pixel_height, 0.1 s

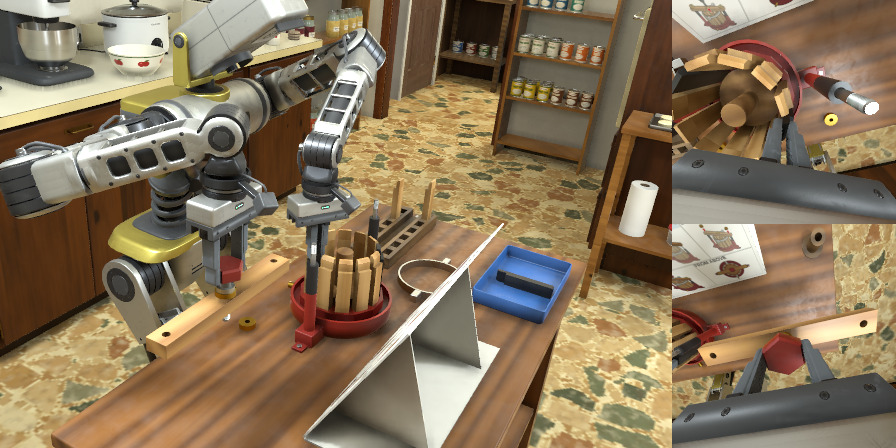R -128 485 832, 0 100 0, -50 0 -87, 48. L 2 607 1122, 0 100 0, -87 0 -50, 8. Base. Camera 764, 3 44 90, 100 -7 0

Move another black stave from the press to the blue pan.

R225266280500500500490 L315249160500500500492 B500500500
